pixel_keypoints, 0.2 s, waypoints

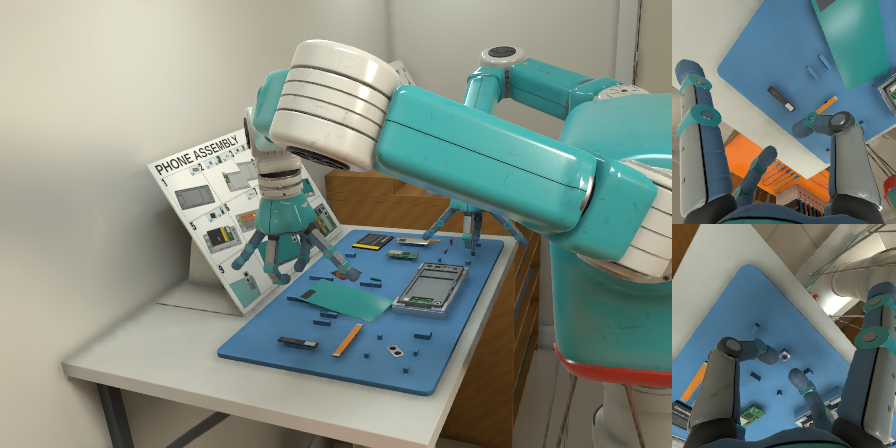R 266 40 1163, 9 94 33, -41 34 -85, 19, tips 0 -16 111, 96 0 109, 0 16 111, -94 0 110. L -62 76 863, 9 94 33, 42 -34 84, 26, tips 0 20 111, 94 0 110, 0 -20 111, -96 0 109. Base. Camera 480, -9 -94 -33

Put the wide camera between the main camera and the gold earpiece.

R634443500637525503633538498t500500500i500500500m500500500r498500498 L446459500463569498449586502t500500500i502500498m500500500r501500500 B500500500
